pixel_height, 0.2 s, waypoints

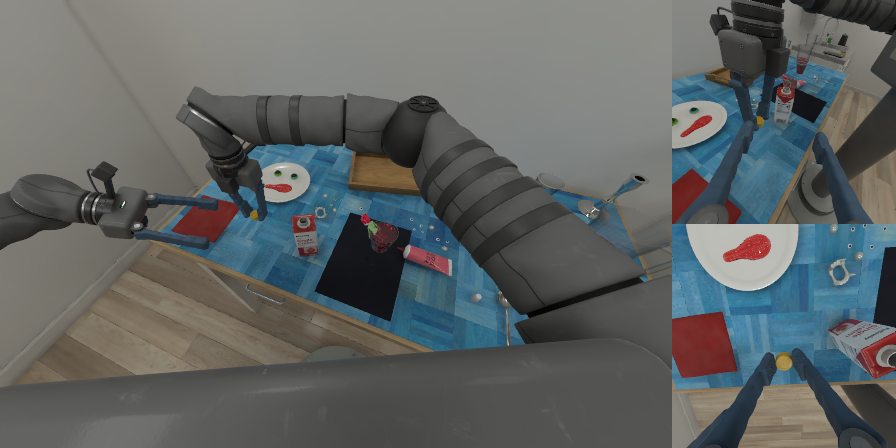R -211 453 366, 0 100 1, 97 0 -26, 25. L -289 403 295, 91 41 12, 13 0 -99, 92. Camera 567, 0 81 59, 100 0 0

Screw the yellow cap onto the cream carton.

R258201164499485500476 L235225139500500500500
